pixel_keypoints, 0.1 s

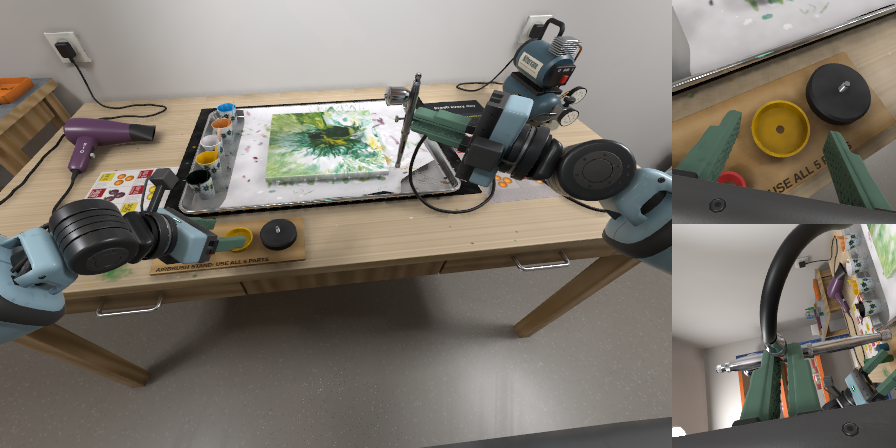R 125 -150 411, -85 -41 33, -2 65 76, 8. L -214 17 537, 38 1 93, 85 41 -35, 70. Base. Head -6 49. Camera 1241, 0 -65 -76

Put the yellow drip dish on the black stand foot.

R671385500586336507583354493 L344517561414528550382500548 B500500500 E500500
